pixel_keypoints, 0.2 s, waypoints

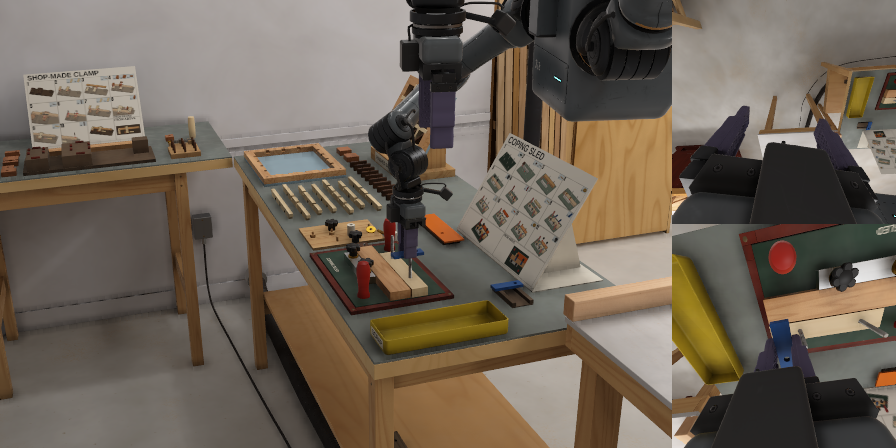R 163 60 1933, 2 93 36, -30 -34 89, 23. L 130 -126 1109, 2 93 36, -4 -36 93, 94. Base. Camera 883, -2 -93 -36

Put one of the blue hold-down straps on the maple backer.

R569463503570539508566534498 L599218500 B500500500
